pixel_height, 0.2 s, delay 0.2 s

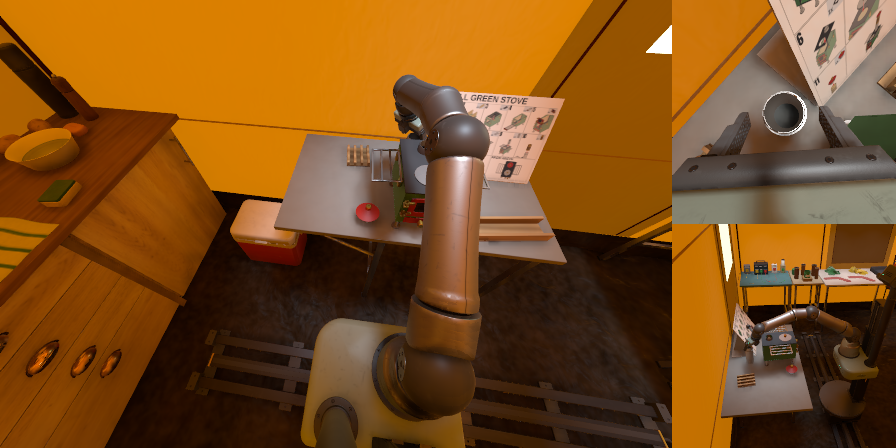R 291 518 761, 39 87 30, 61 0 -79, 83. Base. Camera 668, 0 82 57, 100 0 0

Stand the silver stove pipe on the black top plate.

R413137138 B500500500
